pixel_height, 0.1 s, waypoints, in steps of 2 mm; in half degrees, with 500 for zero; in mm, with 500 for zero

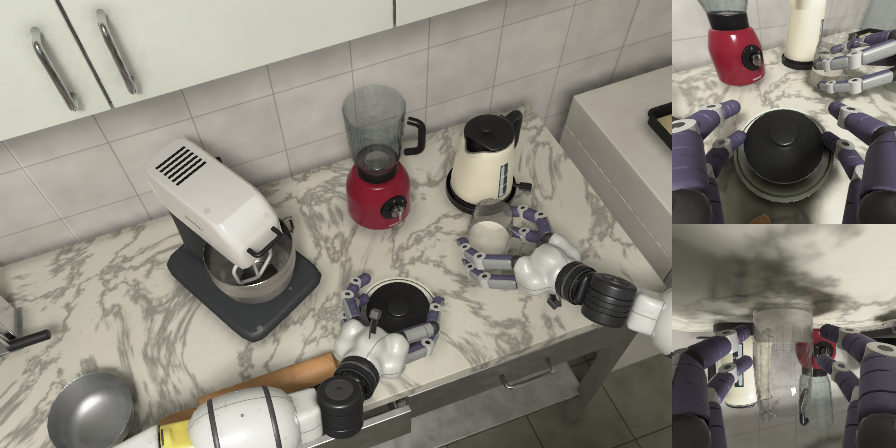R 260 1266 837, -51 42 75, -82 0 -57, 116, tips 29 -69 235, 29 73 235, -29 72 235, -29 -72 235. L 29 1268 675, 36 41 84, 92 0 -39, 146, tips 29 86 235, 29 -86 235, -29 -82 235, -29 82 235. Camera 2230, -7 81 58, 100 9 0

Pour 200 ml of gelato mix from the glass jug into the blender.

R491237482500500500477t500510500i500485500m500485500r500515500 L397302481500500500504t500501500i500498500m500541499r500458498
